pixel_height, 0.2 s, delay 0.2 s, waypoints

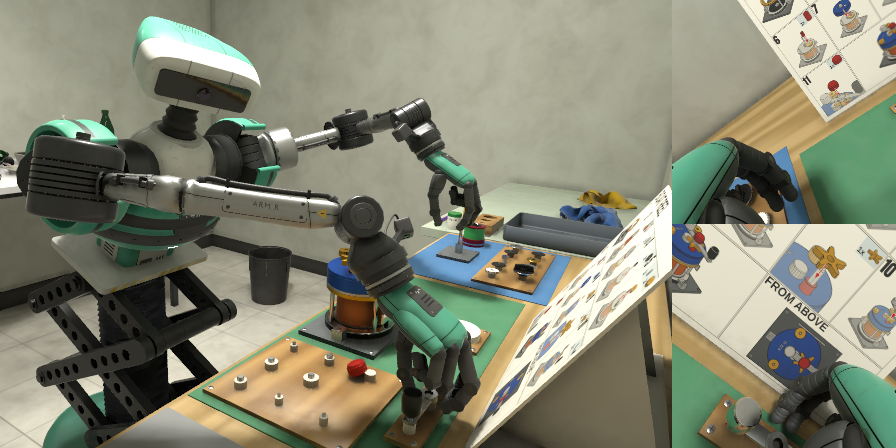R 130 335 520, 0 100 1, 86 1 -50, 34, tips 15 22 125, 23 71 126, 6 72 125, -10 40 66, -21 39 59. L 236 225 932, 0 100 0, -89 0 45, 29, tips 15 -24 124, 24 -69 125, 6 -69 125, -10 -40 66, -22 -40 59. Base. Camera 356, 1 25 97, 100 -5 0

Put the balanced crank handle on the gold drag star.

R428390022500500500490t500505500i500494500m500496500r500500500l500500500 L449221131500500500501t500501501i500500500m499500501r500500499l500500500 B500500500
